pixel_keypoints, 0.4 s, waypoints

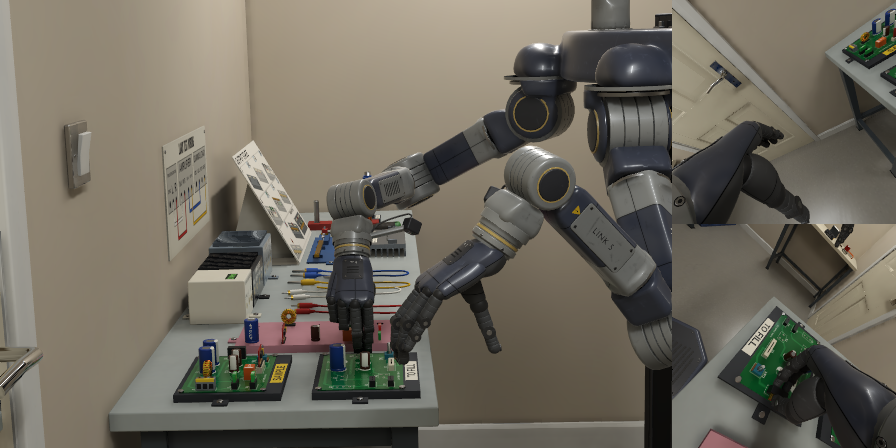R 44 192 1850, 3 95 30, -4 30 -95, 8, tips 15 31 124, 24 54 125, 6 55 125, -10 43 56, -22 42 51. L 137 152 1380, 4 99 17, 99 -6 12, 96, tips 15 12 123, 21 -106 124, 4 -106 125, -13 -107 122, -28 -104 102. Base. Camera 1339, -3 -99 -17

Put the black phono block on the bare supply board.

R524575501526672499525680503t502526490i496485493m499491496r500500500l500500501 L608540500 B500500500
